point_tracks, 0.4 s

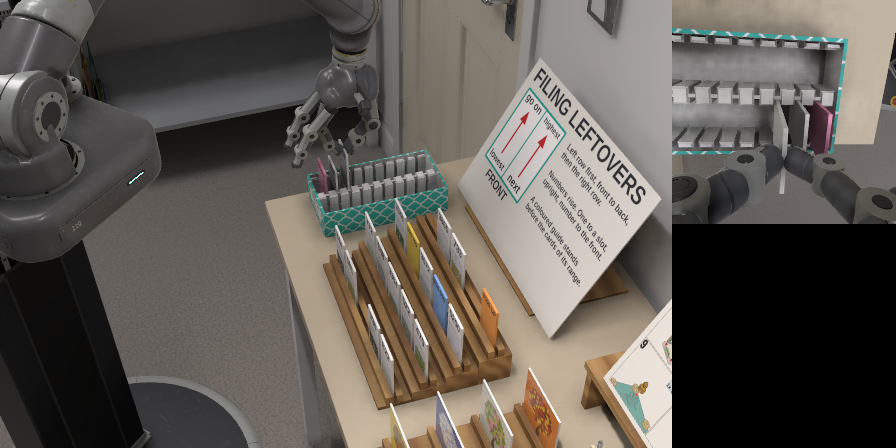R 14 -149 1712, -5 77 64, -96 13 -24, 0, tips 0 -13 175, 30 95 176, 0 9 178, -30 95 176. Base. Camera 1946, -5 -74 -67
0: (346.1, 87.7, 1.636)
1: (347.5, 142.5, 1.714)
2: (337.2, 143.7, 1.710)
3: (0.000, -0.013, 0.175)
4: (0.030, 0.095, 0.176)
5: (0.000, 0.009, 0.178)
6: (-0.030, 0.095, 0.176)
base: (0.000, 0.000, 0.000)

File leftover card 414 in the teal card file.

0: (349.3, 101.7, 1.655)
1: (349.5, 155.3, 1.734)
2: (339.3, 156.3, 1.729)
3: (0.000, -0.004, 0.172)
5: (0.000, -0.004, 0.171)
